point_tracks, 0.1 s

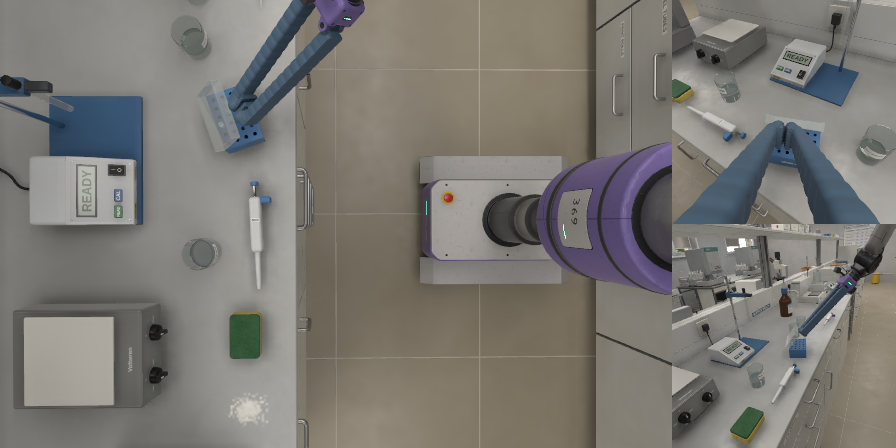R -173 -225 893, -60 40 69, -46 -88 11, 0. Camera 1028, 2 1 -100
0: (277.2, 66.3, 0.810)
1: (247.1, 110.4, 0.892)
2: (242.5, 101.5, 0.894)

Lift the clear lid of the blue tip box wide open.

0: (273.1, 67.2, 0.806)
1: (243.1, 111.4, 0.887)
2: (238.5, 102.3, 0.890)
